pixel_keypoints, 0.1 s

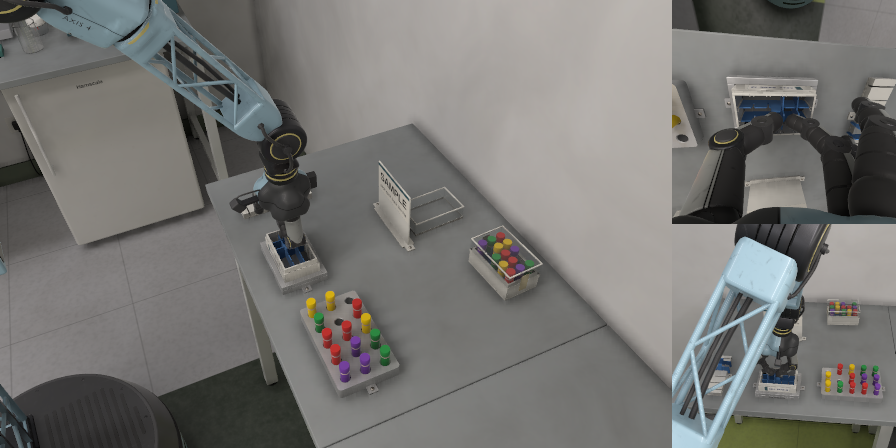R -97 22 1203, 1 64 77, -40 -70 58, 3, tips 0 -14 176, 30 97 176, 0 13 178, -30 96 175. Base. Camera 910, -5 -73 -68

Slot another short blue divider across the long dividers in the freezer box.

R447455500455523499449507501t500497500i500502499m500502500r500502499
